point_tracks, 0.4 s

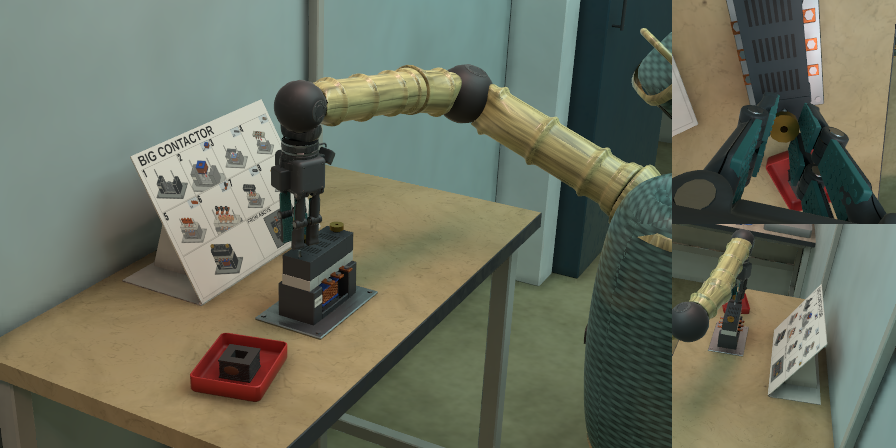R -63 16 1862, -2 91 41, 57 34 -75, 22. Camera 937, 1 -92 -40
0: (298.9, 167.9, 1.814)
1: (292.1, 228.1, 1.878)
2: (305.2, 236.6, 1.847)

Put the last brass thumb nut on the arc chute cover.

0: (299.0, 170.3, 1.815)
1: (293.9, 231.6, 1.876)
2: (303.7, 237.9, 1.852)
